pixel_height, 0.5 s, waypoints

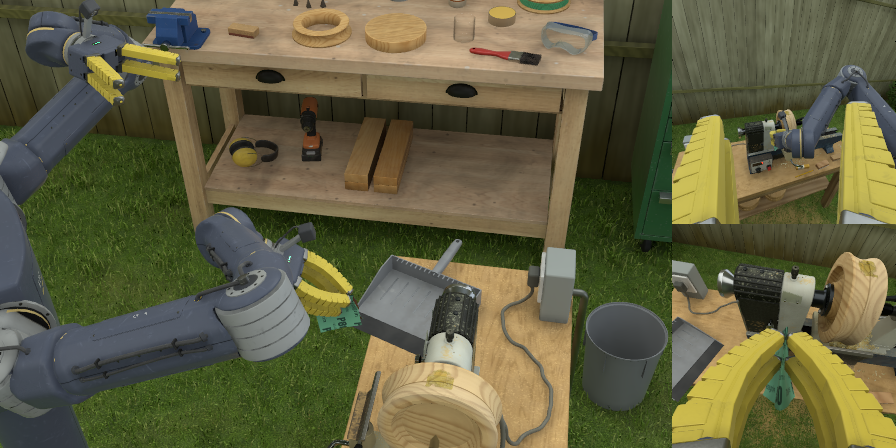R -45 1103 1082, 81 57 -12, -15 0 -99, 2. L -351 758 1278, 83 7 -55, -53 -20 -82, 110. Camera 1515, -3 65 76, 100 5 0

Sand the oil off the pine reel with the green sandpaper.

R353328464499504500503 L151080757500500500501
